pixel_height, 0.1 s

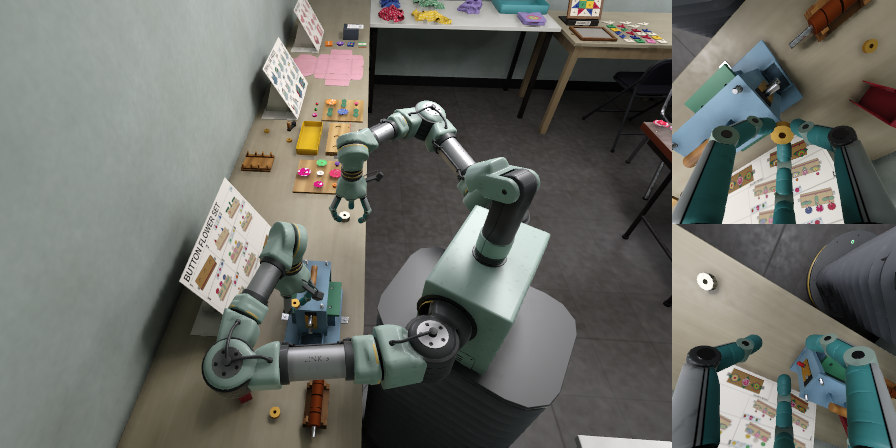R 45 820 877, 1 100 2, -8 2 -100, 57, tips 0 -37 147, 31 18 147, -32 19 147. L -108 869 589, -1 100 0, -19 -1 -98, 21, tips 0 17 146, 17 -10 146, -16 -9 146. Base. Camera 1056, 0 70 71, 100 0 0

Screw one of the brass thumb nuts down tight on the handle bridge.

R350213236500500500501i500500500m500500500 L298297186500486500486t500492497i490506495m511506495 B500500500
